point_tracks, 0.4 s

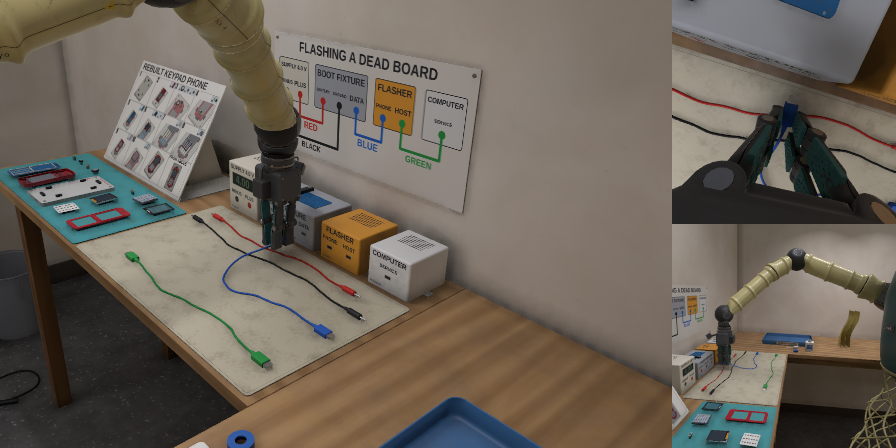R -116 24 1207, -4 91 42, 68 33 -65, 15. Camera 1371, 4 -91 -41
0: (276.9, 178.9, 1.157)
1: (271.7, 232.2, 1.218)
2: (282.5, 238.2, 1.195)

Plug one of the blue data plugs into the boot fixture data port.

0: (289.6, 176.1, 1.174)
1: (286.3, 230.0, 1.231)
2: (292.6, 233.3, 1.218)
